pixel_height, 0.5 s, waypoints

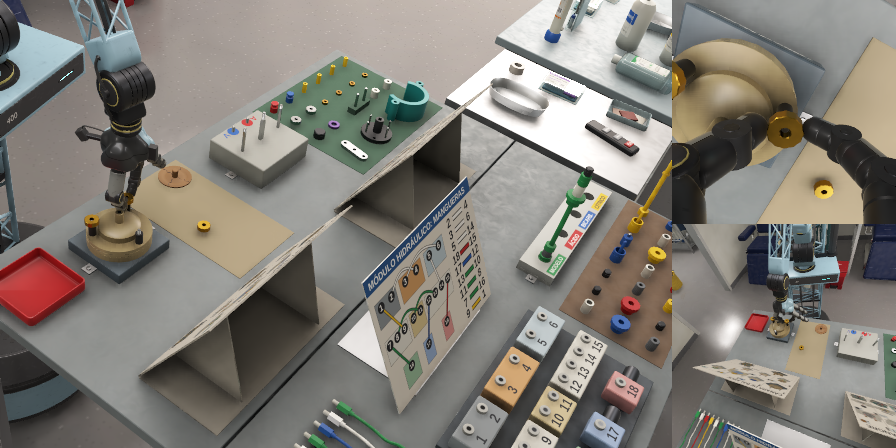R -248 1134 1254, 0 100 0, 21 0 98, 26, tips 0 -25 176, 30 124 157, 0 25 178, -30 121 160. Base. Camera 1239, 12 67 74, 98 -18 0

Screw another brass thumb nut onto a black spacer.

R125195104501584499481t500535481i500486511m500449468r500488509 B500500500
